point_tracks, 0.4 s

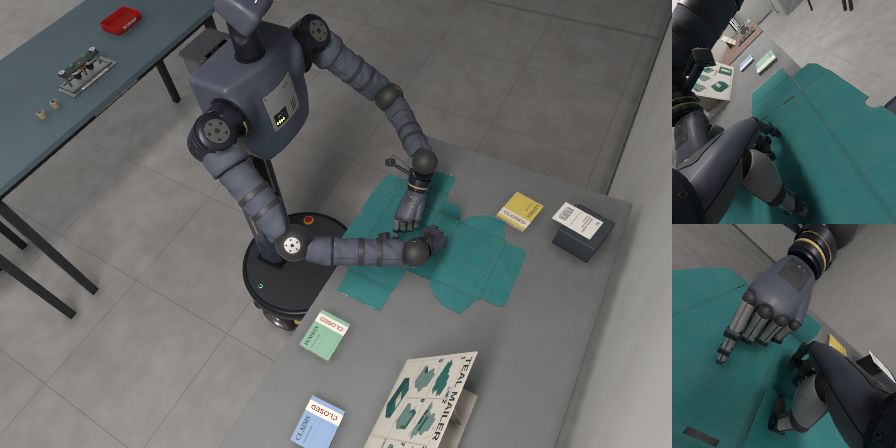R 273 75 1435, 17 46 87, 49 -80 33, 27, tips 16 17 107, 16 76 108, 6 43 74, -10 40 66, -21 39 60. L 211 6 1488, 10 58 81, 48 -74 47, 73, tips 15 14 122, 15 -104 124, 6 -44 75, -10 -40 67, -21 -39 59. Base. Camera 1255, -10 -57 -82
0: (425.9, 230.2, 1.331)
1: (422.6, 254.7, 1.427)
2: (429.4, 241.7, 1.443)
3: (0.016, 0.017, 0.107)
4: (0.016, 0.076, 0.108)
5: (0.006, 0.043, 0.074)
6: (-0.010, 0.040, 0.066)
7: (-0.021, 0.039, 0.060)
10: (403.7, 201.3, 1.391)
11: (409.0, 214.1, 1.510)
12: (396.7, 236.4, 1.466)
13: (0.015, 0.014, 0.122)
14: (0.015, -0.104, 0.124)
15: (0.006, -0.044, 0.075)
16: (-0.010, -0.040, 0.067)
17: (-0.021, -0.039, 0.059)
base: (0.000, 0.000, 0.000)

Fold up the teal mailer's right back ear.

0: (424.6, 230.7, 1.298)
1: (421.2, 255.5, 1.395)
2: (428.2, 242.2, 1.411)
3: (0.016, 0.017, 0.106)
5: (0.006, 0.044, 0.074)
10: (403.9, 203.7, 1.401)
11: (408.2, 217.4, 1.518)
12: (397.8, 236.1, 1.482)
13: (0.014, 0.006, 0.124)
14: (0.016, -0.092, 0.127)
16: (-0.010, -0.040, 0.066)
